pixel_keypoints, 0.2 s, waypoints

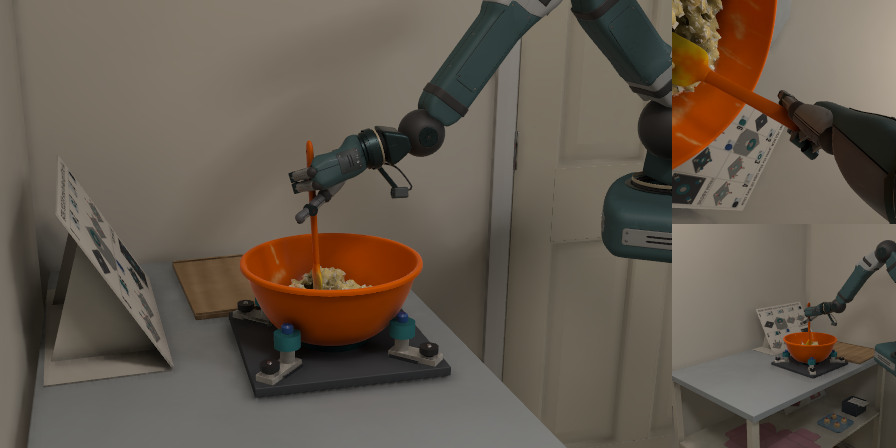R -84 -61 1419, -85 21 48, -43 23 -87, 0, tips 66 96 78, 23 46 57, 5 45 53. Base. Camera 606, 0 -96 -28

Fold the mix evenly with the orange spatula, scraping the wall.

R492414483428443479423447479t498500502i500502499m500503499 B500500500
